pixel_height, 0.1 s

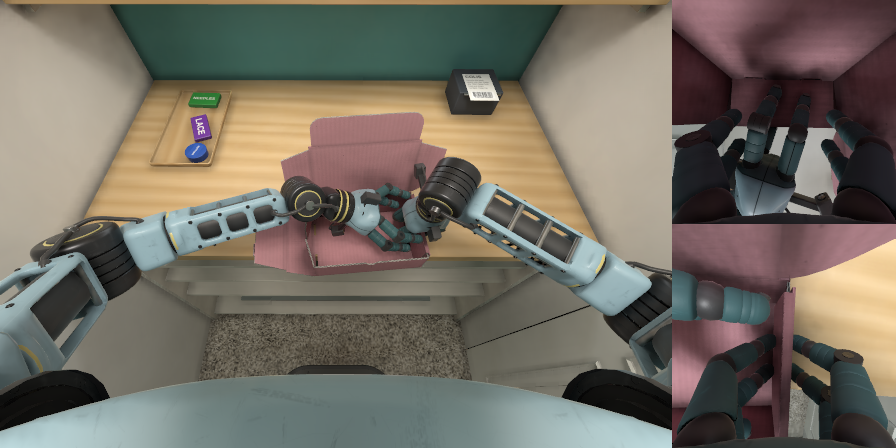R 172 550 316, 4 96 27, 99 -8 14, 10, tips 19 -14 130, 19 11 128, -19 8 130, -19 -19 129. L 138 510 306, 88 46 8, -9 1 100, 88, tips 19 52 131, 19 -52 132, -19 -51 131, -19 52 131. Base. Head 0 60. Camera 585, 0 86 50, 100 0 0

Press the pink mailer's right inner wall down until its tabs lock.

R414226033500500500490t500502499i500497499m500496499r500503499 L406222063500500500499t500500500i500500500m500500500r500501500
